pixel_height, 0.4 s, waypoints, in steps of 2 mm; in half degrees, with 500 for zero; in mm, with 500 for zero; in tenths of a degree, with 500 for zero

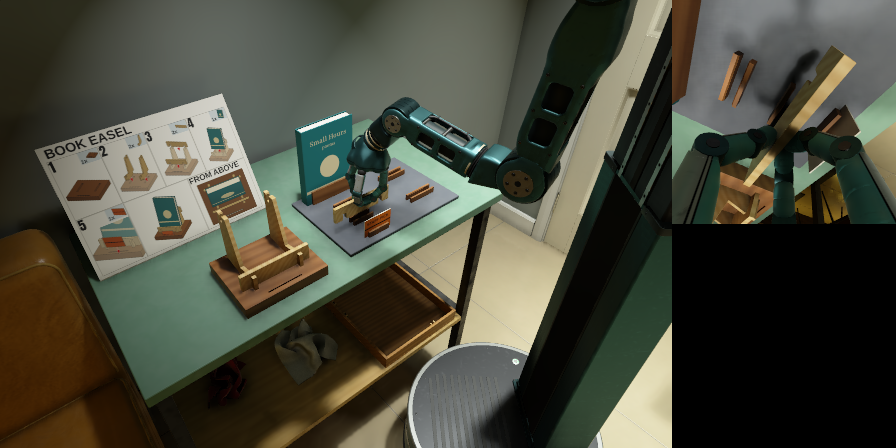R 39 654 882, -16 98 -13, 60 0 -80, 4, tips 0 -16 151, 6 4 148, -6 4 148. Base. Camera 1526, -2 63 77, 100 3 0

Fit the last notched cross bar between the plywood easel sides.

R355198442500501500496t500522487i489489491m513488489 B500500500
